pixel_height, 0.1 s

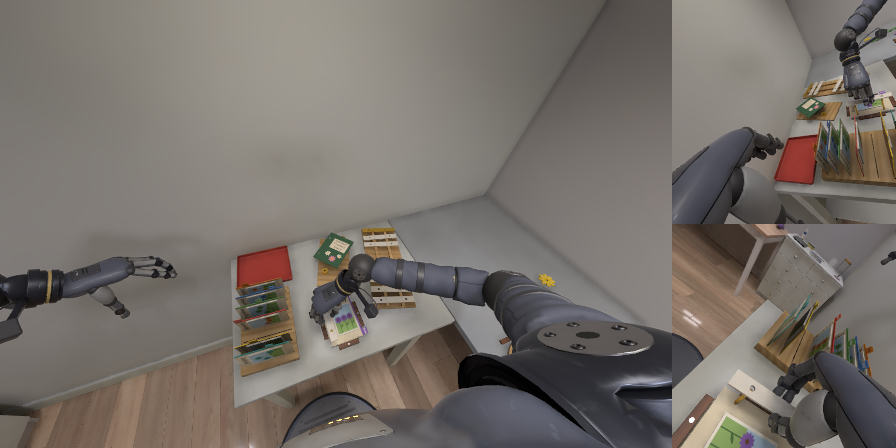R -26 693 256, 0 100 -1, -94 0 -33, 17, tips 15 31 125, 24 63 125, 7 63 125, -10 41 60, -21 40 54. L -434 489 234, 23 97 8, -64 21 -74, 96, tips 15 12 123, 21 -106 124, 4 -106 125, -13 -107 122, -28 -104 102. Base. Camera 771, 0 74 68, 100 0 0

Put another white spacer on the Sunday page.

R326315073499500501486t501507499i499497499m500497499r500500500l500500500 L147291281 B500500500
